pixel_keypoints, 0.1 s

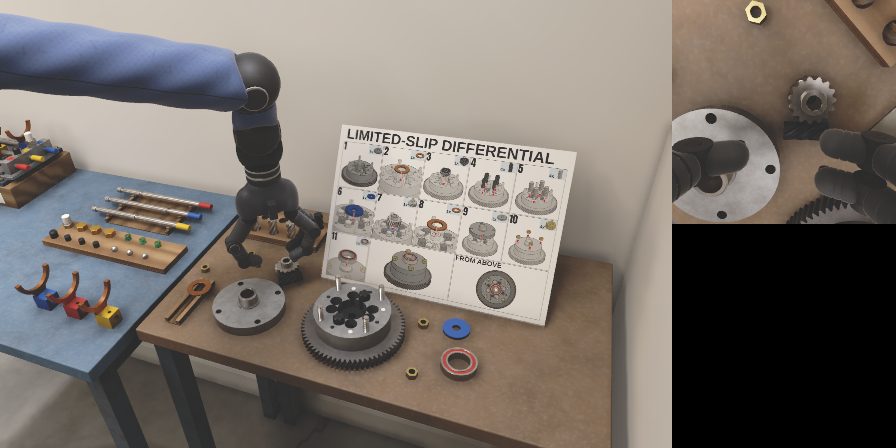R -114 66 1069, 5 82 58, 95 -23 23, 49, tips 0 -37 161, 15 34 160, -15 34 160. Base. Camera 1524, -6 -82 -57

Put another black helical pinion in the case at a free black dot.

R433467518423552515457537519t500500498i500501500m500501500 B500500500
